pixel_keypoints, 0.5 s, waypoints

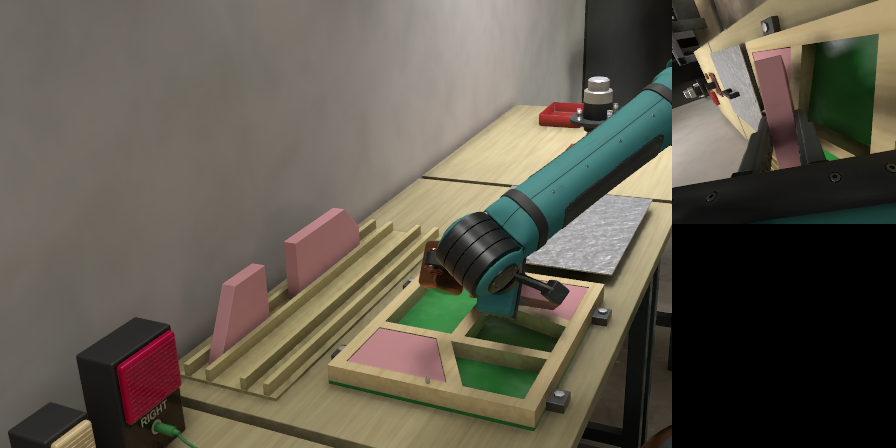R 268 95 1255, 40 26 88, -21 96 -19, 23. Base. Camera 646, -6 -93 -36

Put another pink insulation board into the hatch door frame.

R660578502681583501677620502 B500500500
